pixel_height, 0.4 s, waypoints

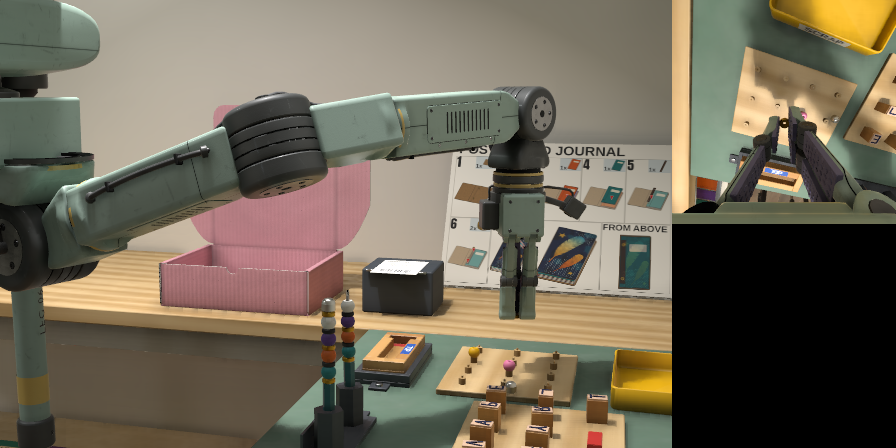R 232 275 1179, 1 100 0, 0 0 -100, 11. Camera 369, 0 14 99, 100 0 0

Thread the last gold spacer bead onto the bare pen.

R471276142500476501497
